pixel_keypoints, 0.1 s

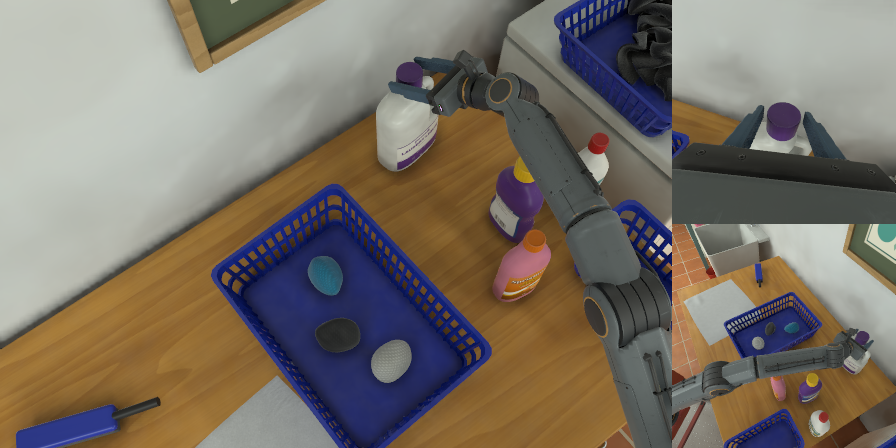R 153 -317 1401, -62 -31 72, 67 -69 28, 73. Camera 1393, -8 -45 -89

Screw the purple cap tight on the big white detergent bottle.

R615285504558301499581256501
